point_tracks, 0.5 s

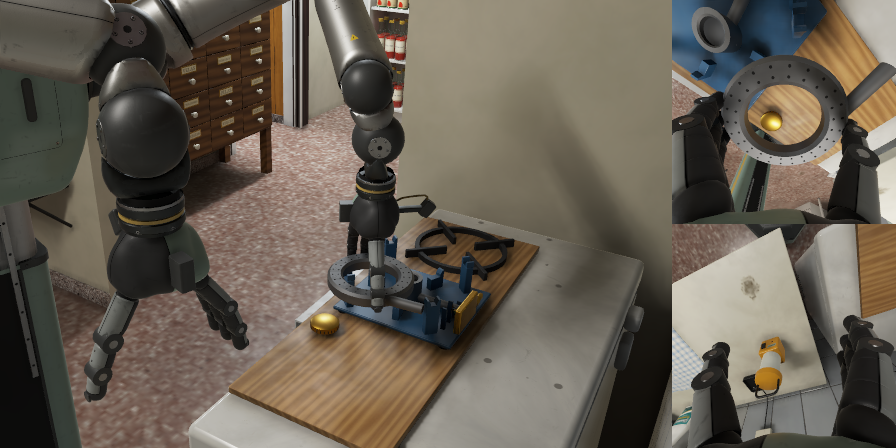R -171 131 686, -3 90 44, 74 -28 61, 126, tips 0 -75 145, 23 74 147, 0 74 147, -23 74 147. L 56 82 1094, -2 88 48, 9 48 -88, 126, tips 0 77 144, 23 -70 146, 0 -75 146, -23 -71 146. Base. Camera 1542, 2 -90 -44
0: (154.8, 247.7, 0.633)
1: (96.5, 382.8, 0.642)
2: (226.3, 325.4, 0.731)
3: (0.000, -0.075, 0.145)
4: (0.023, 0.074, 0.147)
5: (0.000, 0.074, 0.147)
6: (-0.023, 0.074, 0.147)
10: (373.4, 207.3, 1.037)
11: (376.1, 299.6, 1.030)
12: (364.0, 250.4, 1.158)
13: (0.000, 0.077, 0.144)
14: (0.023, -0.070, 0.146)
15: (0.000, -0.075, 0.146)
16: (-0.023, -0.071, 0.146)
base: (0.000, 0.000, 0.000)

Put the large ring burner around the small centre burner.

0: (154.3, 247.4, 0.633)
1: (96.2, 382.5, 0.642)
2: (226.0, 325.1, 0.731)
10: (405.3, 185.2, 1.112)
11: (405.0, 270.1, 1.108)
12: (396.9, 228.7, 1.230)
13: (0.000, 0.047, 0.152)
14: (0.023, -0.054, 0.149)
15: (0.000, -0.066, 0.149)
16: (-0.023, -0.054, 0.150)
